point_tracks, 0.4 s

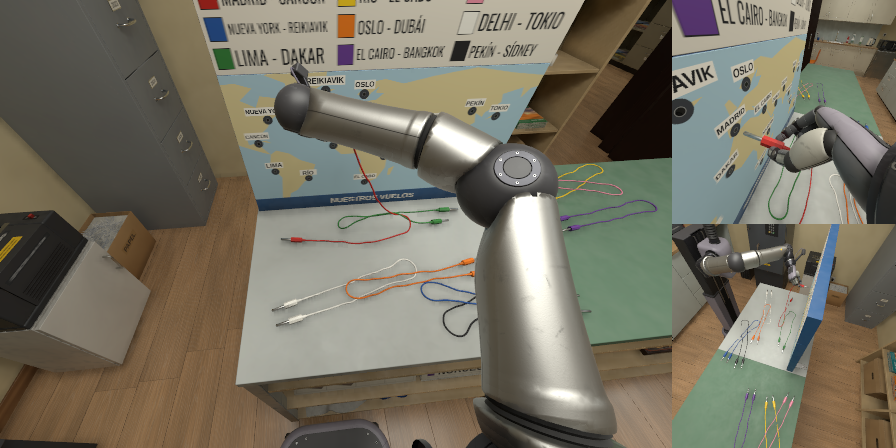R 30 -197 575, -5 -4 100, 100 -6 5, 3, tips 13 29 103, 13 51 105, 6 38 53, -9 36 47. Base. Head -6 49. Camera 590, 0 -66 -75
0: (355.8, 111.8, 0.455)
1: (343.5, 133.0, 0.574)
2: (353.9, 132.6, 0.575)
3: (0.013, 0.029, 0.103)
4: (0.013, 0.051, 0.105)
5: (0.006, 0.038, 0.053)
6: (-0.009, 0.036, 0.047)
base: (0.000, 0.000, 0.000)
head: (-0.100, 0.850)

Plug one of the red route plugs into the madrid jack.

0: (354.8, 110.5, 0.460)
1: (344.1, 132.3, 0.580)
2: (353.1, 132.0, 0.581)
3: (0.014, 0.041, 0.099)
4: (0.015, 0.039, 0.100)
5: (0.005, 0.037, 0.054)
6: (-0.008, 0.036, 0.047)
